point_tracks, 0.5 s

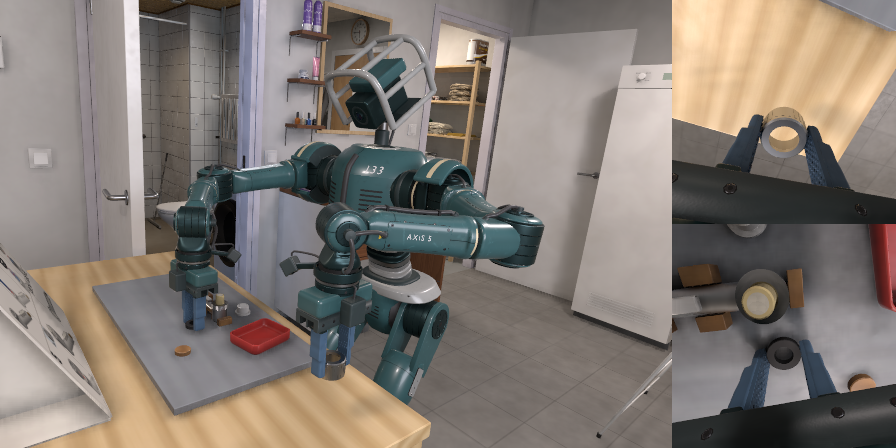R -293 198 930, -7 97 23, 71 21 -67, 33. L -7 206 676, -7 97 24, 70 -13 70, 43. Base. Camera 467, 7 -97 -24
0: (192.5, 264.0, 0.902)
1: (186.6, 314.7, 0.948)
2: (199.3, 323.8, 0.912)
10: (335.9, 285.8, 0.647)
11: (344.9, 353.5, 0.699)
12: (314.8, 367.9, 0.654)
base: (0.000, 0.000, 0.000)

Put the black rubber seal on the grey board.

0: (192.9, 265.1, 0.904)
1: (185.2, 314.5, 0.955)
2: (201.3, 326.2, 0.909)
10: (336.0, 285.5, 0.647)
11: (342.9, 354.4, 0.695)
12: (317.5, 366.4, 0.658)
